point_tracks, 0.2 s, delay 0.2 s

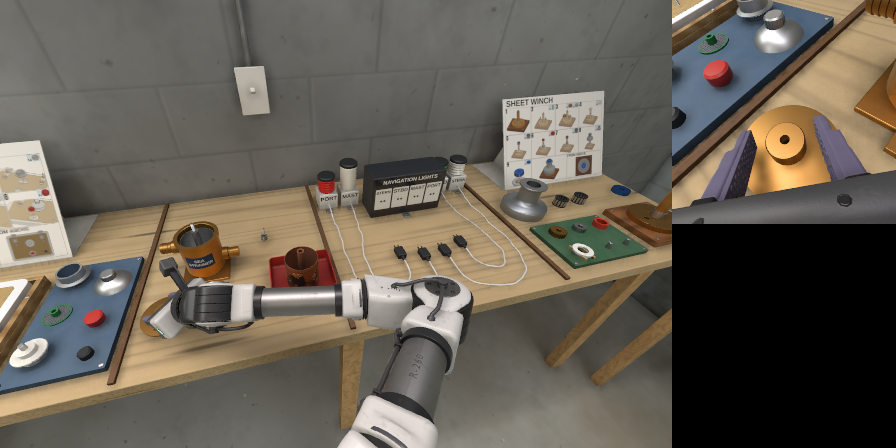R -367 179 635, -76 21 62, 42 -58 70, 54. Base. Head -18 39. Camera 574, 0 -77 -63
0: (187.0, 305.4, 0.560)
1: (146.3, 321.7, 0.609)
2: (175.2, 294.4, 0.661)
base: (0.000, 0.000, 0.000)
head: (-0.308, 0.685)

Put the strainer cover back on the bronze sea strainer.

0: (187.2, 307.7, 0.565)
1: (155.1, 315.8, 0.627)
2: (168.4, 303.3, 0.651)
